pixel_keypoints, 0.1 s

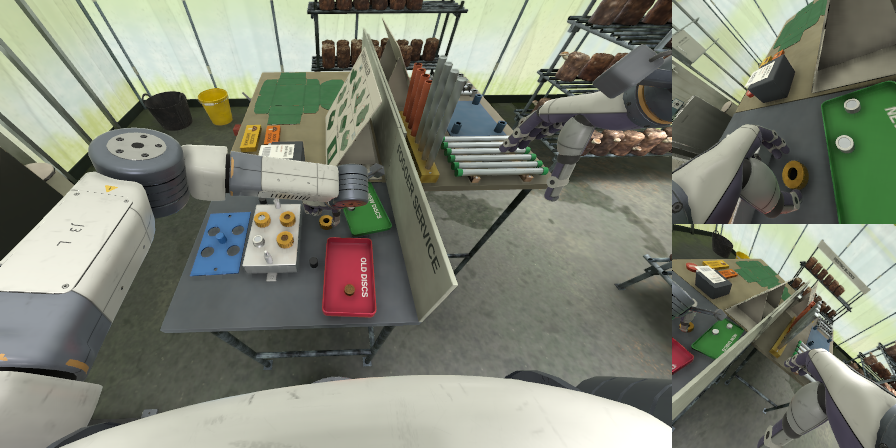R 307 -91 382, 0 61 79, -10 -78 61, 96, tips 15 -12 123, 21 106 124, 4 106 125, -13 107 122, -28 104 102. L -28 -23 675, 0 61 79, 65 60 -47, 53, tips 15 -12 124, 24 -81 126, 6 -81 125, -10 -40 66, -21 -39 59. Base. Head -6 52. Camera 557, 0 -61 -79

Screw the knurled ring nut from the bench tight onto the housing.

R753294501 L487441507496498509482478503t500495500i500505500m500505500r500500500l500500500 B500500500
